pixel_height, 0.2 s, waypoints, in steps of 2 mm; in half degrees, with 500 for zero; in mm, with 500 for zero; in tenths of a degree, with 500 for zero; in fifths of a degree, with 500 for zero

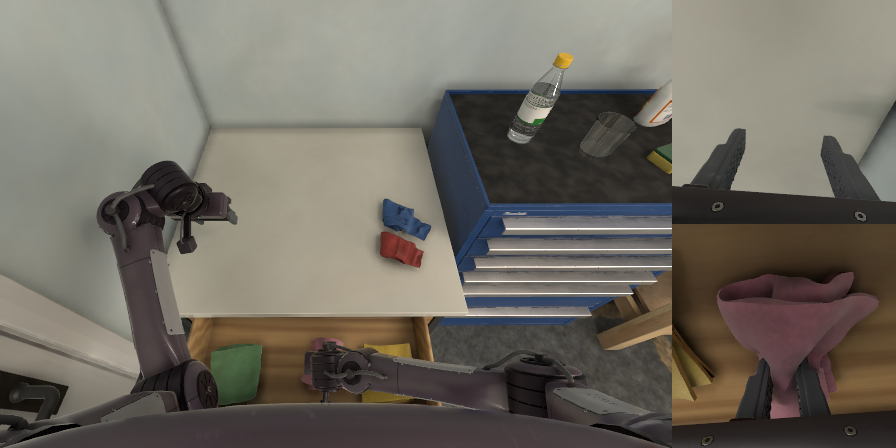R -16 867 190, 0 95 31, -100 -1 1, 19. L -271 578 424, 0 93 37, -100 0 0, 66. Base. Head 0 54. Camera 1518, 0 81 58, 100 0 0

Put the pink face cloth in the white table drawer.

R329358324500501499515 L216218470 B501500500 E502499
